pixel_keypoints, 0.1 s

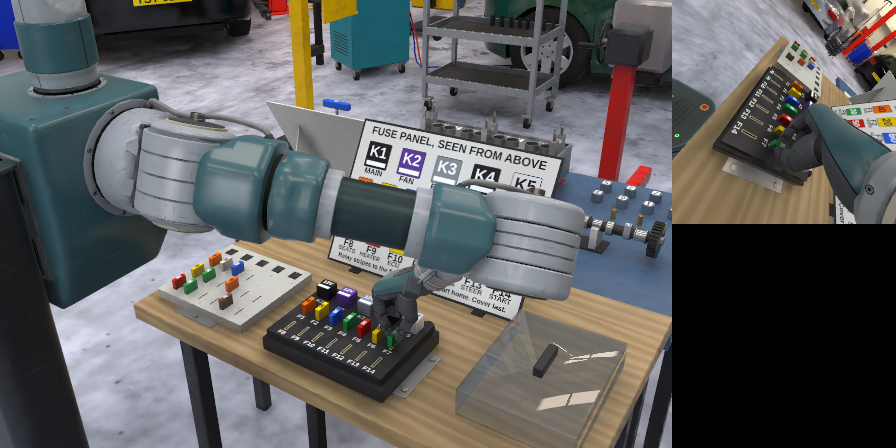R 96 178 1130, 3 88 48, -78 -28 56, 0, tips 15 38 123, 17 55 125, 7 45 64, -10 43 57, -22 41 52. Base. Camera 1610, -4 -88 -47

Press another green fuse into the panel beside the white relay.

R559577503564674501552665504t505532483i506466480m500500499r500500499l500500499 B500500500
